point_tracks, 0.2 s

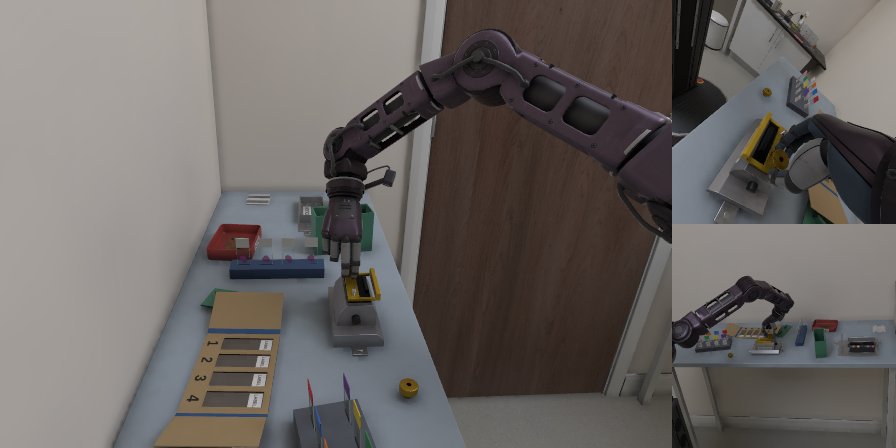R 23 73 787, -2 91 41, -4 41 -91, 20, tips 12 23 104, 20 57 105, 5 55 105, -8 34 55, -18 33 49. Base. Camera 476, 3 -91 -41
0: (351.4, 199.8, 0.738)
1: (348.8, 260.5, 0.805)
2: (348.5, 272.1, 0.769)
3: (0.012, 0.023, 0.104)
4: (0.020, 0.057, 0.105)
5: (0.005, 0.055, 0.105)
6: (-0.008, 0.034, 0.055)
7: (-0.018, 0.033, 0.049)
base: (0.000, 0.000, 0.000)

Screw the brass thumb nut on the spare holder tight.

0: (351.8, 199.6, 0.738)
1: (352.9, 263.3, 0.796)
2: (345.5, 268.9, 0.778)
3: (0.014, 0.037, 0.100)
4: (0.019, 0.050, 0.103)
5: (0.005, 0.047, 0.102)
6: (-0.008, 0.034, 0.052)
7: (-0.017, 0.033, 0.048)
